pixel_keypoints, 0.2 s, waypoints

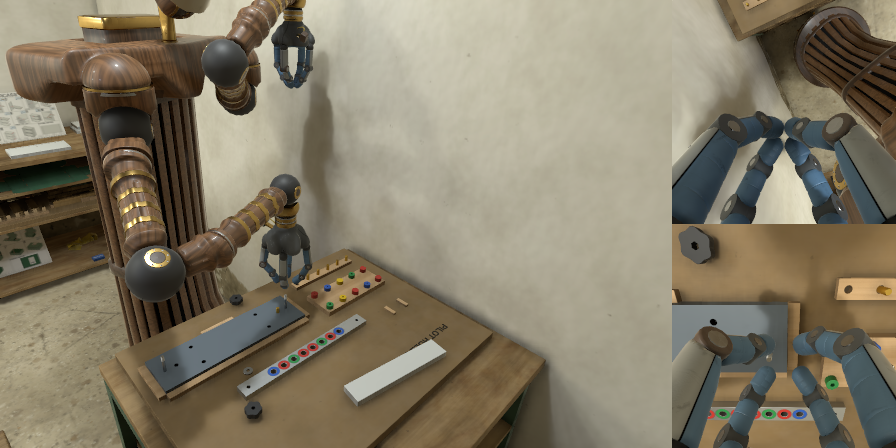R -146 159 1269, -4 89 46, 100 5 0, 33, tips 0 -26 179, 26 0 179, 0 26 179, -26 0 179. L -138 -457 1391, -5 88 47, -40 41 -82, 10, tips 0 15 179, 14 0 178, 0 -15 179, -14 1 178. Base. Camera 867, 4 -89 -46

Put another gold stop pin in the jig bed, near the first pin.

R457513532448563531468565531t500500500i500500500m500500501r499500500 L457227501455288503458286497i500500500m500500500r500500500 B500500500
